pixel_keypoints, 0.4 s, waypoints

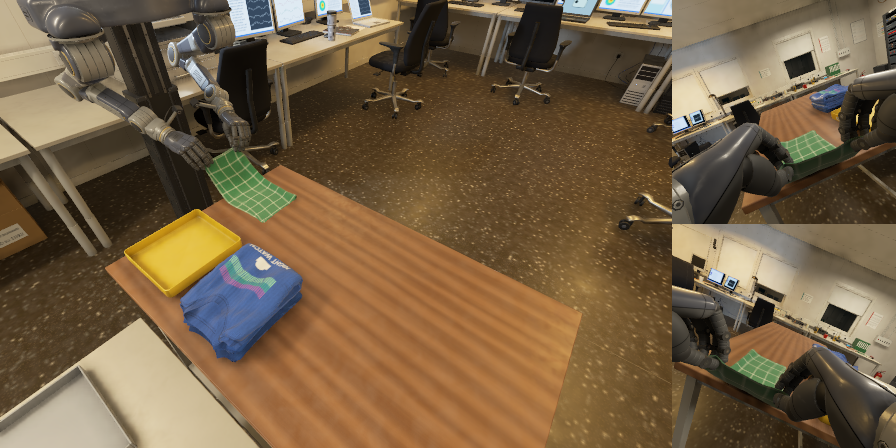R -434 -211 1117, 52 65 55, 70 5 -72, 0, tips 15 38 124, 21 54 125, 5 51 126, -12 47 121, -28 49 109. L -361 -273 1184, 10 98 16, -70 -4 71, 0, tips 15 -42 123, 22 -55 125, 4 -54 125, -13 -49 122, -28 -52 109. Base. Camera 1514, 1 -73 -68

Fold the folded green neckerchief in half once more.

R345364500371406500373406500t501507498i500497498m500496498r500500500l500500500 L394335500t501488495i499509497m500504498r500500500l500500500 B500500500
